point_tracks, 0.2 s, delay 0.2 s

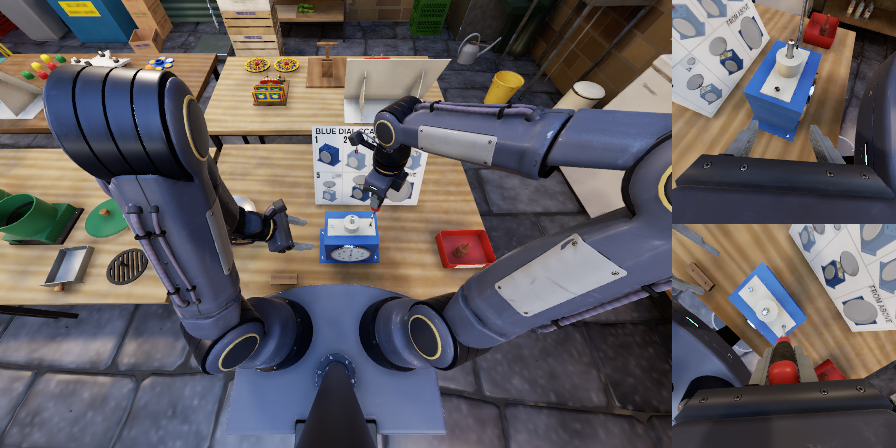R 109 -66 577, 0 47 88, 57 -73 39, 29. L -91 32 666, 66 16 73, 30 84 -45, 72. Base. Head 0 62. Camera 788, 0 -47 -88
0: (386.7, 164.9, 0.471)
1: (372.5, 204.1, 0.568)
2: (381.9, 191.1, 0.586)
10: (268.9, 228.0, 0.578)
11: (308.3, 247.4, 0.645)
12: (300.8, 220.7, 0.687)
base: (0.000, 0.000, 0.000)
head: (0.000, 1.080)

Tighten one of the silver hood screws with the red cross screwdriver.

0: (387.6, 163.4, 0.465)
1: (378.2, 199.7, 0.567)
2: (377.4, 193.2, 0.576)
10: (268.9, 228.1, 0.578)
11: (308.3, 247.5, 0.645)
12: (300.8, 220.7, 0.687)
head: (0.001, 1.078)
